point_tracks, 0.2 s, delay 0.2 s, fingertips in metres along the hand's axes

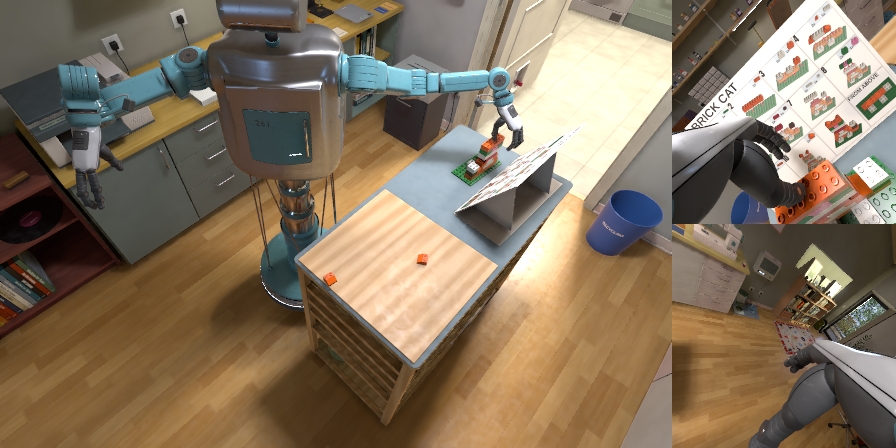R -522 -90 899, 1 60 80, -8 79 -60, 96, tips 15 -12 123, 21 106 124, 4 106 125. L 597 -295 1402, 0 59 80, -68 -59 44, 47, tips 16 -18 124, 24 -80 125, 7 -80 126. Base. Camera 1099, -1 -61 -80
0: (80.4, 144.0, 0.803)
1: (118.4, 166.1, 0.933)
2: (96.7, 203.2, 0.864)
3 thumb: (0.015, -0.012, 0.123)
4 index: (0.021, 0.106, 0.124)
5 middle: (0.004, 0.106, 0.125)
10: (513.9, 113.3, 1.305)
11: (493.4, 136.1, 1.416)
12: (509.6, 145.5, 1.387)
13 thumb: (0.016, -0.018, 0.124)
14 index: (0.024, -0.080, 0.125)
15 middle: (0.007, -0.080, 0.126)
base: (0.000, 0.000, 0.000)

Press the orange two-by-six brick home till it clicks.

0: (79.8, 144.2, 0.803)
1: (117.9, 166.3, 0.934)
2: (96.2, 203.4, 0.864)
10: (516.4, 109.0, 1.305)
11: (495.9, 132.4, 1.417)
12: (513.1, 141.9, 1.385)
13 thumb: (0.015, -0.015, 0.124)
